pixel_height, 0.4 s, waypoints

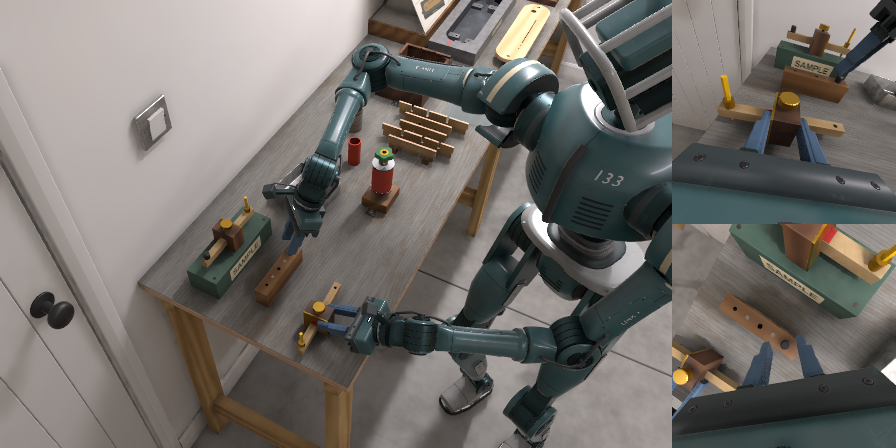R -97 1065 875, -33 94 -12, -31 1 95, 34. L -9 1108 705, -85 34 41, 44 0 90, 35. Base. Camera 1149, 0 75 66, 100 -1 0

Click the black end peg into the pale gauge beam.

R289247064501500501500 L328317041500500500465 B500500500
